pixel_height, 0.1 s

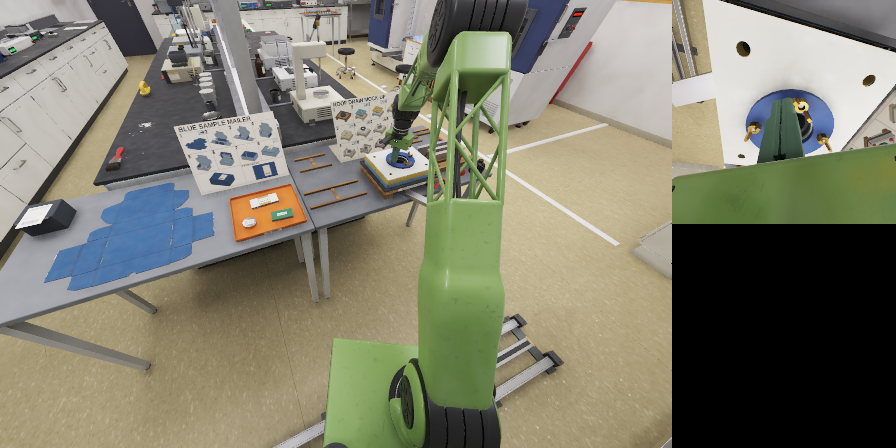R 266 588 897, 0 100 0, -76 0 65, 0. Base. Head 5 49. Camera 704, 0 75 66, 100 0 0

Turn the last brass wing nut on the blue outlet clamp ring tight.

R387161116500500500500 B500500500
